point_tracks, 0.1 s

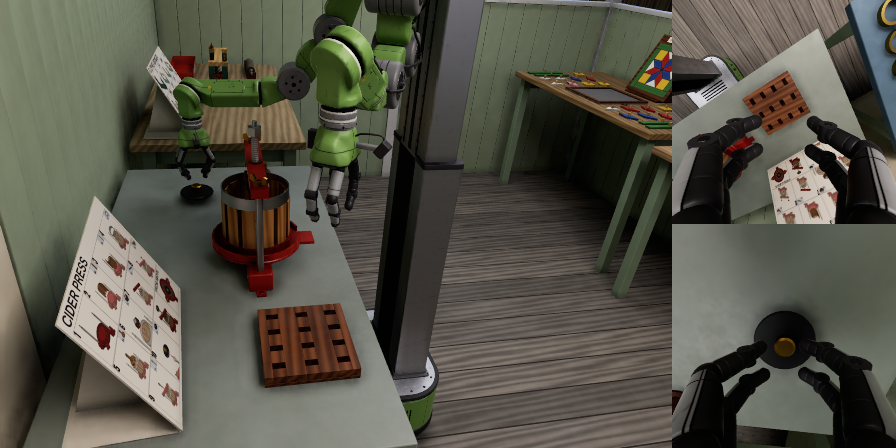R -444 -163 1643, -6 88 48, -93 13 -35, 34, tips 18 -25 146, 18 25 147, -18 24 147, -18 -25 147. L -6 -27 899, -6 88 48, -36 43 -83, 49, tips 19 33 147, 18 -32 147, -18 -33 147, -18 33 147. Base. Camera 765, 6 -87 -48
0: (192.1, 135.3, 1.585)
1: (203.7, 170.7, 1.652)
2: (186.1, 172.4, 1.633)
3: (0.018, -0.025, 0.146)
4: (0.018, 0.025, 0.147)
5: (-0.018, 0.024, 0.147)
6: (-0.018, -0.025, 0.147)
10: (335.7, 141.4, 0.841)
11: (323.9, 215.5, 0.870)
12: (338.7, 199.4, 0.927)
13: (0.019, 0.033, 0.147)
14: (0.018, -0.032, 0.147)
15: (-0.018, -0.033, 0.147)
16: (-0.018, 0.033, 0.147)
base: (0.000, 0.000, 0.000)

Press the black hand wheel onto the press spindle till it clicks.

0: (191.8, 135.3, 1.584)
1: (203.3, 170.7, 1.651)
2: (185.9, 172.3, 1.632)
4: (0.018, 0.024, 0.147)
10: (335.7, 141.4, 0.841)
11: (323.9, 215.6, 0.870)
12: (338.7, 199.3, 0.928)
14: (0.018, -0.033, 0.146)
